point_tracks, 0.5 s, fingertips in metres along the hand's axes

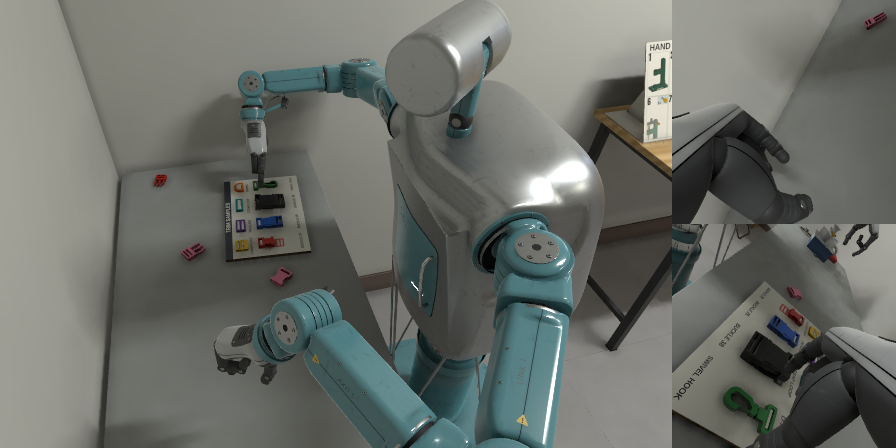R -199 -139 1323, -2 74 67, 7 67 -74, 60, tips 15 -5 124, 15 96 125, 7 43 74. L -137 233 778, -2 74 68, 96 19 -18, 25, tips 15 -19 124, 15 -75 126, 7 -43 74. Base. Camera 852, 2 -74 -67
0: (256.5, 132.1, 1.242)
1: (260.9, 162.2, 1.352)
2: (259.6, 180.0, 1.294)
3 thumb: (0.015, -0.005, 0.124)
4 index: (0.015, 0.096, 0.125)
5 middle: (0.007, 0.043, 0.074)
10: (238.7, 326.0, 0.697)
11: (260.9, 375.2, 0.774)
12: (233.9, 368.0, 0.782)
13 thumb: (0.015, -0.019, 0.124)
14 index: (0.015, -0.075, 0.126)
15 middle: (0.007, -0.043, 0.074)
base: (0.000, 0.000, 0.000)

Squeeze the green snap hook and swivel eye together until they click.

0: (258.1, 133.5, 1.246)
1: (271.5, 166.0, 1.348)
2: (252.1, 178.4, 1.306)
3 thumb: (0.015, 0.001, 0.124)
4 index: (0.015, 0.093, 0.125)
10: (238.7, 325.9, 0.697)
11: (260.8, 375.2, 0.774)
12: (234.0, 368.0, 0.782)
14 index: (0.014, -0.075, 0.126)
15 middle: (0.007, -0.044, 0.073)
